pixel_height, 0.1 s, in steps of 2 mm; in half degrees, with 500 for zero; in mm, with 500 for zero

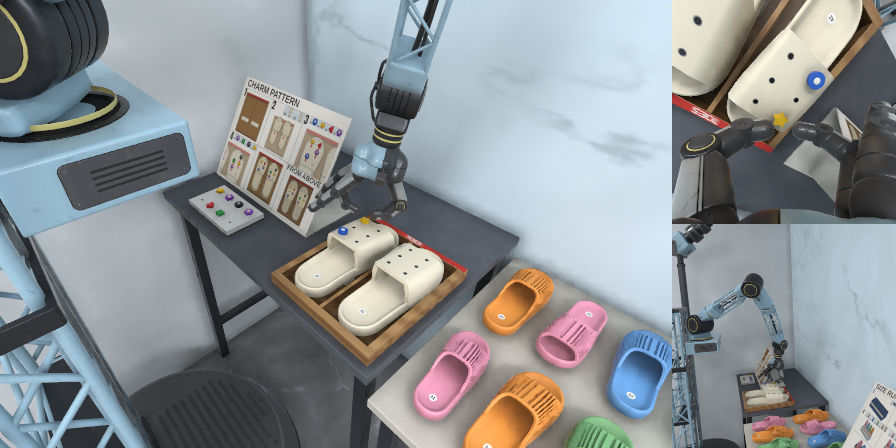R 69 524 725, -20 98 -5, -97 -19 16, 22, tips 0 -24 158, 30 114 166, 0 21 160, -30 108 169. Camera 1399, 1 61 80, 100 -1 0

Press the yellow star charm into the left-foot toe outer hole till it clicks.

R358212439500500500504t500499500i500505496m500503501r500513491
